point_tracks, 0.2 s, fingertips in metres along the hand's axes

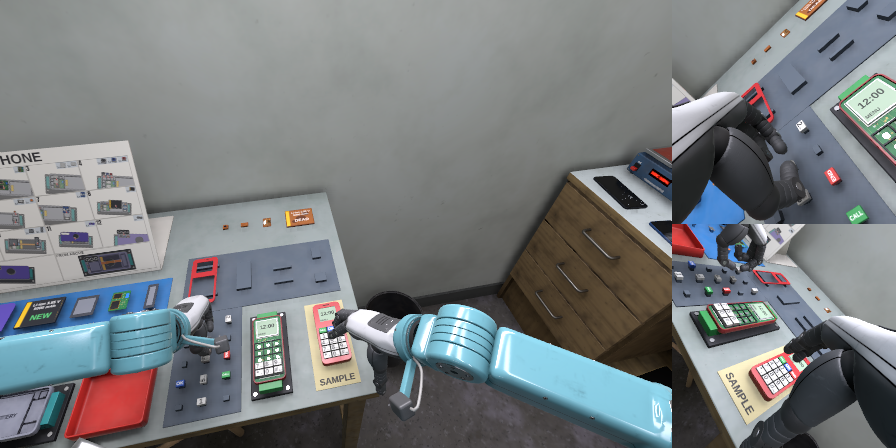R 34 225 548, -17 74 65, -63 -59 51, 96, tips 15 -12 123, 21 106 124, 4 106 125. L -238 215 617, 6 73 68, 21 66 -72, 4, tips 18 -33 107, 18 -61 108, 6 -43 74. Base. Camera 1455, 0 -71 -71
0: (373.0, 317.6, 0.470)
1: (379.7, 386.5, 0.519)
2: (333.7, 331.3, 0.578)
3 thumb: (0.015, -0.012, 0.123)
4 index: (0.021, 0.106, 0.124)
5 middle: (0.004, 0.106, 0.125)
10: (185.5, 300.7, 0.536)
11: (208.4, 342.7, 0.609)
12: (209.3, 331.1, 0.626)
13 thumb: (0.018, -0.033, 0.107)
14 index: (0.018, -0.061, 0.108)
15 middle: (0.006, -0.043, 0.074)
base: (0.000, 0.000, 0.000)

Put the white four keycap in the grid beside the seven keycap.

0: (373.1, 317.7, 0.471)
1: (379.9, 386.6, 0.519)
2: (333.9, 331.3, 0.578)
10: (178.4, 302.1, 0.541)
11: (199.7, 341.7, 0.618)
12: (200.9, 329.9, 0.635)
15 middle: (0.006, -0.044, 0.074)
